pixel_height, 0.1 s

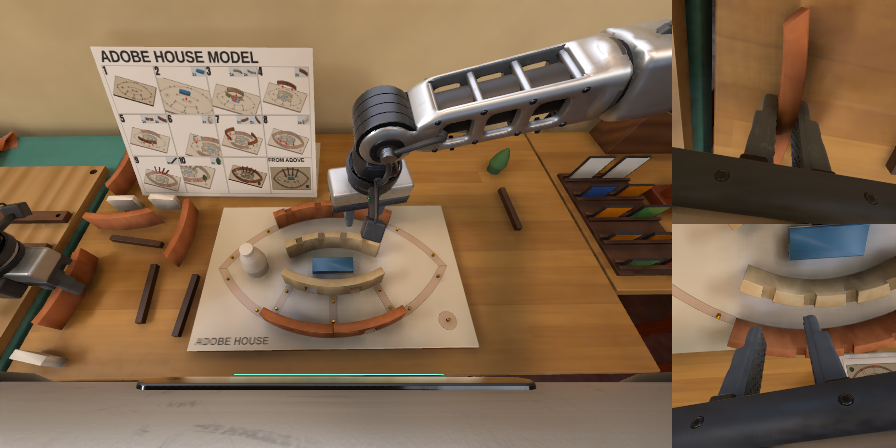R 44 389 258, -2 99 12, -98 0 -18, 34. L -496 483 164, 0 100 0, 100 0 -1, 13. Base. Head 0 58. Camera 514, 0 85 53, 100 0 0

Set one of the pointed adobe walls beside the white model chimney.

R391213112498504499500 L065285039500500500487 B500500500
